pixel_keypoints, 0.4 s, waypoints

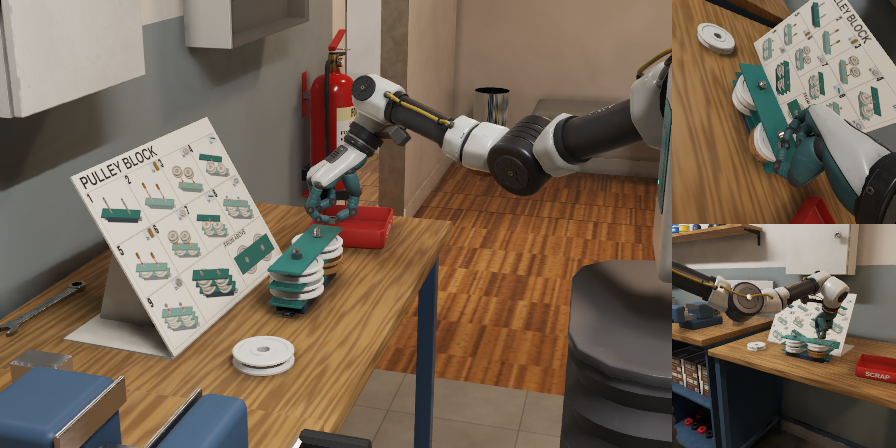R -7 -1 1632, 0 94 33, -92 13 -37, 5, tips 18 32 106, 18 60 108, 6 45 63, -10 42 56, -22 41 51. Base. Camera 1485, 0 -95 -33

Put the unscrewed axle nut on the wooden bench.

R555436534559530531549531534t500508496i501490495m500499500r500500500l501499501 B500500500
